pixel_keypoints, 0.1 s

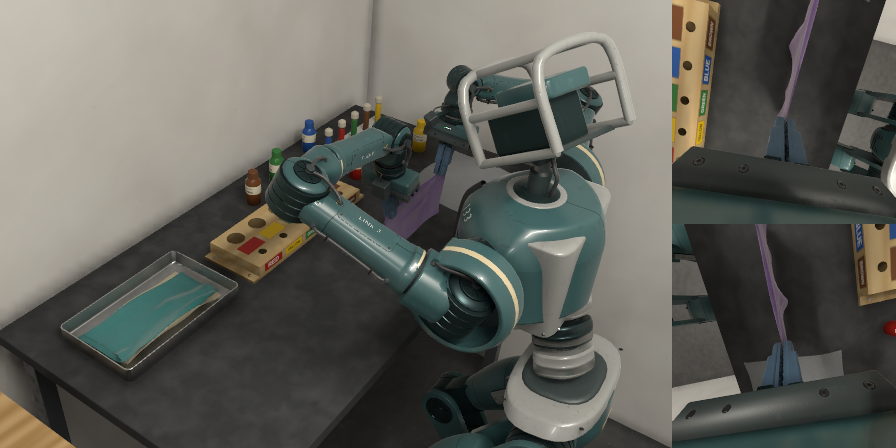R 239 -125 1716, -18 87 45, -82 -39 42, 2. L 113 -27 1571, 5 67 74, 82 39 -42, 2. Base. Camera 1031, 4 -81 -58

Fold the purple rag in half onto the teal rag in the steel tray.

R614336490602412492597408490 L550409488551475490545469488 B500500500
